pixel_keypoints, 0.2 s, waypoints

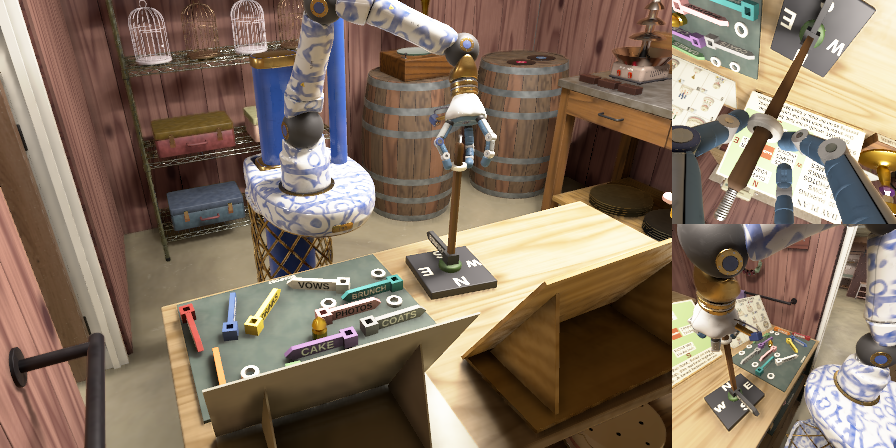R 292 -134 1131, 5 100 -3, 99 -4 14, 43, tips 0 -46 146, 1 1 143, -36 21 147. Base. Camera 731, -4 -88 -48

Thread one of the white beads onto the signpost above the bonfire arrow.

R625360521616439522640438521t500504499i500495499m500500500 B500500500
